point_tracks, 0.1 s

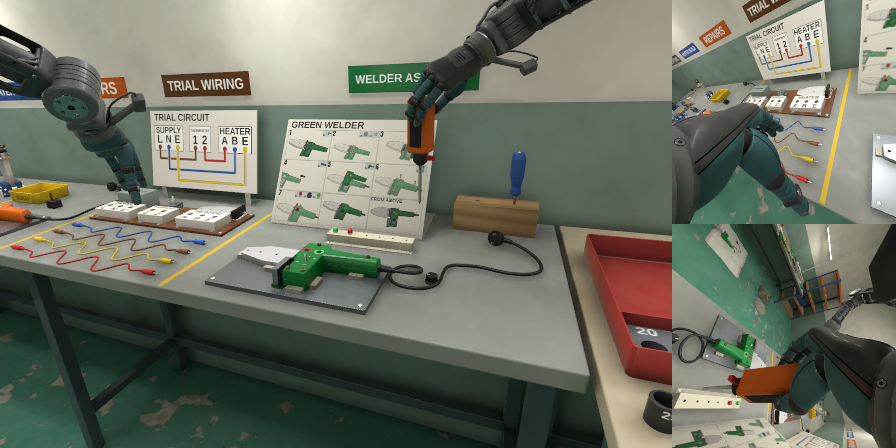R 171 -209 787, -40 63 66, -74 20 -65, 35, tips 8 21 124, 23 70 125, 8 73 126, -10 43 56. L -382 -65 779, 18 89 42, 37 33 -87, 96, tips 15 12 123, 21 -106 124, 4 -106 125, -13 -107 122. Base. Camera 399, -4 -93 -36
0: (460.1, 60.7, 0.707)
1: (430.8, 115.5, 0.804)
2: (413.9, 116.4, 0.769)
3: (0.008, 0.021, 0.124)
4: (0.023, 0.070, 0.125)
5: (0.008, 0.073, 0.126)
6: (-0.010, 0.043, 0.056)
10: (111.4, 127.6, 0.729)
11: (135.0, 197.5, 0.729)
12: (138.6, 181.9, 0.830)
13: (0.015, 0.012, 0.123)
14: (0.021, -0.106, 0.124)
15: (0.004, -0.106, 0.125)
16: (-0.013, -0.107, 0.122)
base: (0.000, 0.000, 0.000)

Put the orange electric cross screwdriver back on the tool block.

0: (467.7, 57.9, 0.720)
1: (440.5, 111.7, 0.818)
2: (426.0, 112.1, 0.796)
3: (0.013, 0.055, 0.112)
4: (0.022, 0.055, 0.121)
5: (0.005, 0.055, 0.119)
10: (111.5, 127.6, 0.729)
11: (135.1, 197.4, 0.729)
12: (138.6, 181.8, 0.830)
